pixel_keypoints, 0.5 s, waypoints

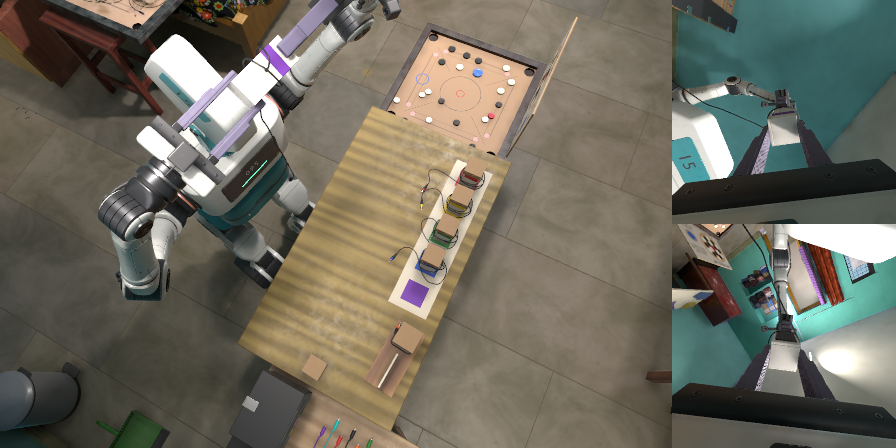R -146 -207 718, 63 -75 17, -68 -65 -34, 48. L -87 -279 733, -64 75 -17, 37 10 -92, 48. Base. Camera 1416, -7 -32 -95

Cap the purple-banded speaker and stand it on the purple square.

R355386499420323497393283502 L493169501454230477437254521 B500500500
